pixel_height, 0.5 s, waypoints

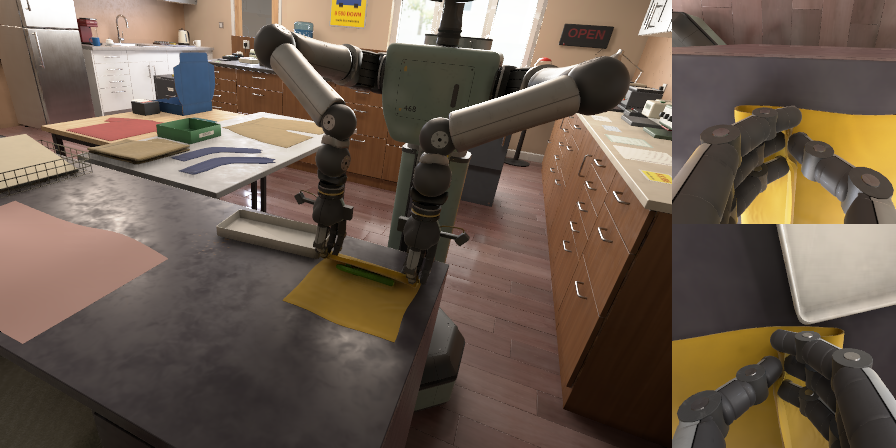R 14 480 828, 1 100 2, 44 -2 90, 0, tips 0 -11 144, 23 0 145, 0 7 148, -23 0 145. L 215 476 738, 1 100 1, -46 2 -89, 0, tips 0 12 144, 23 3 145, 0 -6 148, -23 -1 145. Base. Camera 527, 3 44 90, 100 -8 0

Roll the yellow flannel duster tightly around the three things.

R321258033500500500500t500508497i500500500m500493497r500500500 L407287036500500500500t500494498i500500500m500507497r500501500 B500500500
